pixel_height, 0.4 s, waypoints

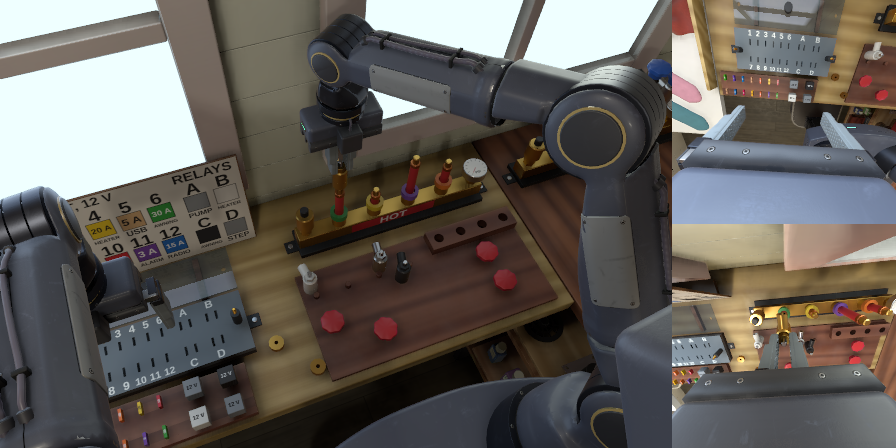R 13 677 535, 0 100 0, 94 0 35, 15. L -252 607 225, 0 100 0, 94 0 35, 110. Base. Camera 884, 1 85 53, 100 -1 0

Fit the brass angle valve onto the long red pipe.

R339165200500500500492 L115333278500500500500 B500500500
